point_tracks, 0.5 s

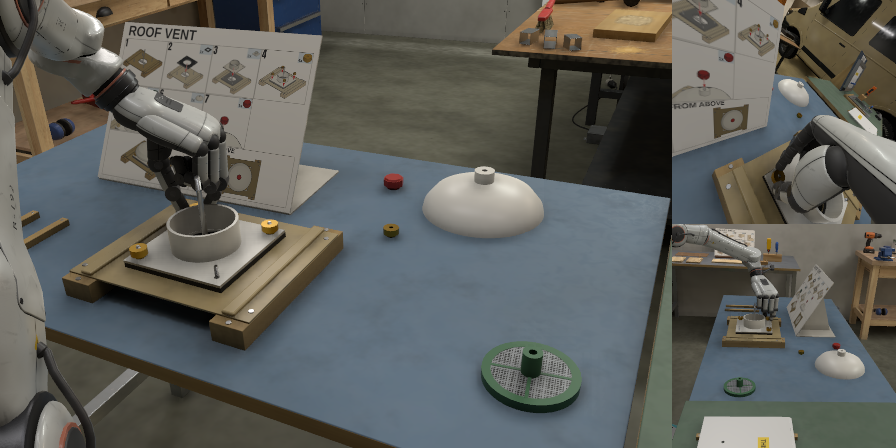R -212 -34 1050, 4 88 48, 100 -7 4, 7, tips 16 45 177, 27 83 178, 9 63 99, -14 59 88, -31 58 80. Base. Camera 526, -4 -88 -47
0: (184.4, 126.5, 0.993)
1: (187.1, 201.3, 1.049)
2: (204.7, 200.1, 1.050)
3: (0.016, 0.045, 0.177)
4: (0.027, 0.083, 0.178)
5: (0.009, 0.063, 0.099)
6: (-0.014, 0.059, 0.088)
7: (-0.031, 0.058, 0.080)
base: (0.000, 0.000, 0.000)

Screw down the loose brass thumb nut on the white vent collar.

0: (184.3, 126.8, 0.993)
1: (184.3, 201.8, 1.049)
2: (207.0, 200.3, 1.051)
3: (0.020, 0.040, 0.176)
4: (0.024, 0.089, 0.178)
5: (0.009, 0.063, 0.098)
6: (-0.014, 0.059, 0.087)
7: (-0.031, 0.058, 0.079)
